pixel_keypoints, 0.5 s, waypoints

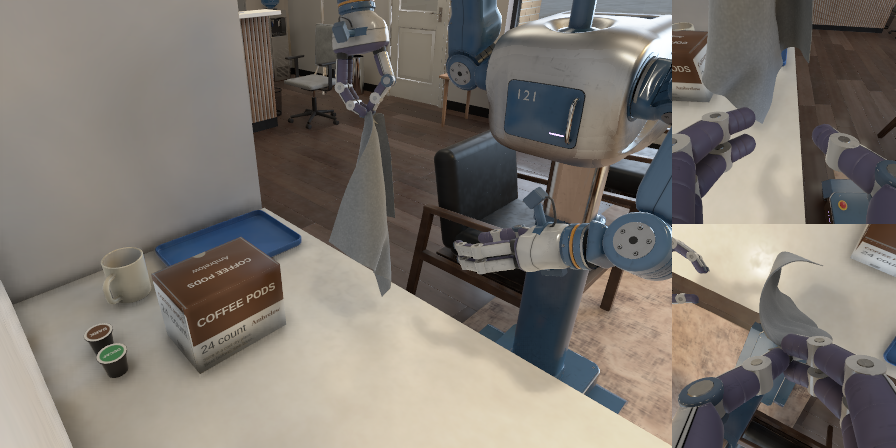R 54 -197 776, 14 95 27, -91 1 42, 0, tips 0 -5 143, 12 6 145, -12 7 145. L 220 33 721, -60 3 80, 75 -34 57, 44, tips 0 31 145, 12 -30 147, -12 -30 147. Camera 595, -3 -87 -49

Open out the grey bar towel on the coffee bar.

R525211501537324495531324507t500516491i500486494m500486494 L702547529642529525618552523t500501500i500500500m500500500
